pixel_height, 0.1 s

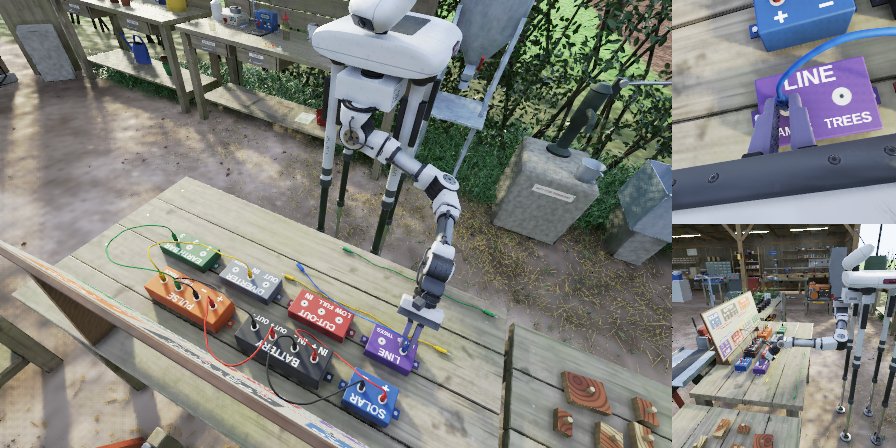R 264 786 348, -29 74 -60, -90 0 43, 12. Base. Camera 854, 7 71 71, 100 -9 0

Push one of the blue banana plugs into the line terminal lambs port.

R404346053501500500489 B500500500
